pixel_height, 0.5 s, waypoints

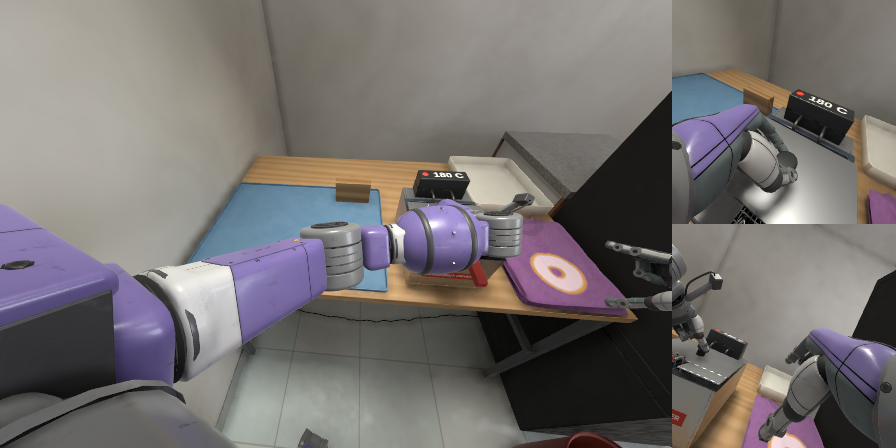R 519 359 230, -13 74 65, 11 -64 76, 64, tips 15 -8 124, 15 99 126, 6 44 75, -10 40 66. L 322 416 436, 53 72 45, 65 0 -76, 13, tips 16 -28 124, 16 -67 125, 6 -45 62, -10 -43 56. Base. Head 26 45. Camera 613, 0 71 71, 100 0 0

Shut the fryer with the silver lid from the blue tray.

R615272254500500500501t500500500i500503499m500501499r500499499 L453220187500500500488t506460480i507539480m500500500r500500500
